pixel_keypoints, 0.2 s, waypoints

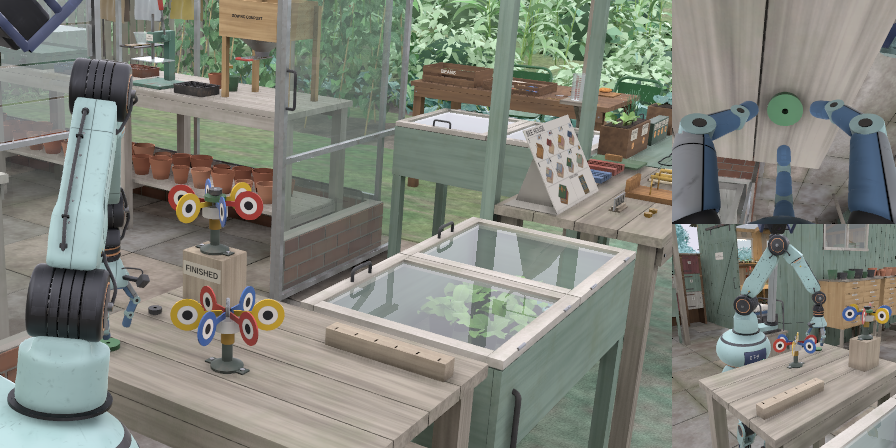R -478 212 1979, -4 96 29, -80 14 -59, 65, tips 0 -40 147, 35 20 147, -35 20 147. Base. Camera 852, 5 -96 -29

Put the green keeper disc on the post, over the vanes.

R271572501291646500255657502t500500500i500500501m500500500 B500500500
